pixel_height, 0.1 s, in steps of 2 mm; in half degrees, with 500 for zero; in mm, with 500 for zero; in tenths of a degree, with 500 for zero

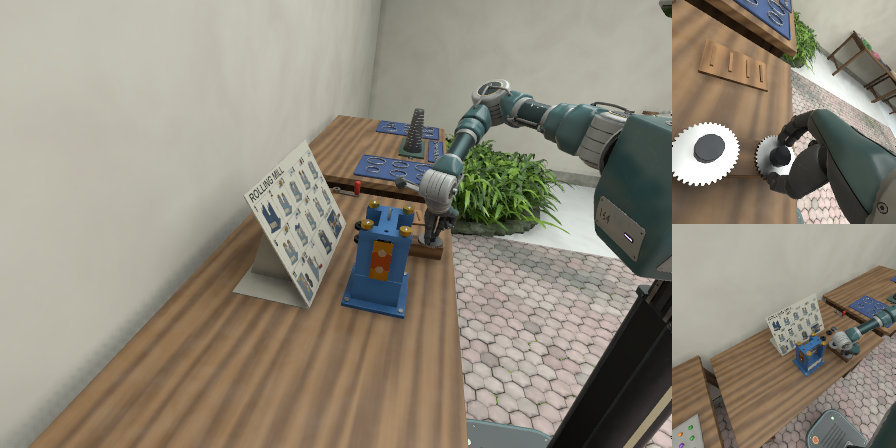R 316 536 921, 1 100 1, 54 -2 84, 46, tips 15 17 124, 24 78 125, 7 78 126, -10 40 66, -21 40 59. Base. Camera 1362, 4 49 87, 100 -8 0

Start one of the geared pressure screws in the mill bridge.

R430234413500500500494t500505500i500495500m500494499l499500500 B500500500
